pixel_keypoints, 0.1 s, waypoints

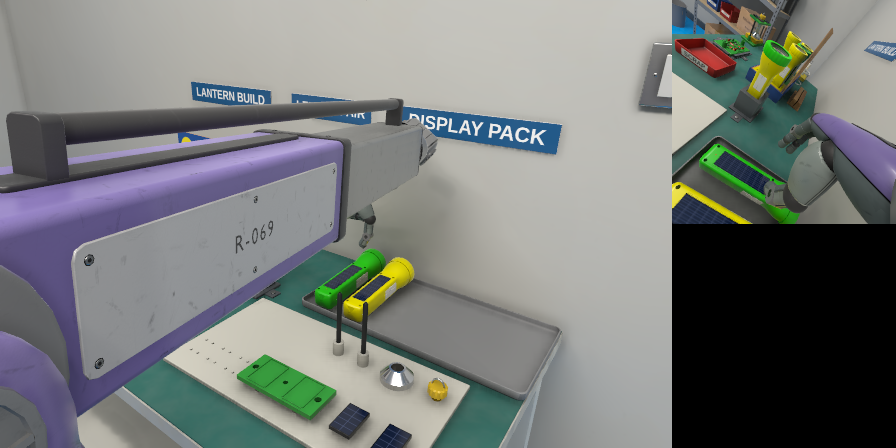R 26 25 944, -5 94 33, -80 -24 56, 50, tips 15 15 122, 23 80 123, 6 80 123, -9 31 78, -18 32 70. Base. Camera 490, 2 -93 -37

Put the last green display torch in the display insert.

R521452513532546508500531511t500500500i500500500m500500500r499500499l500500500 B500500500
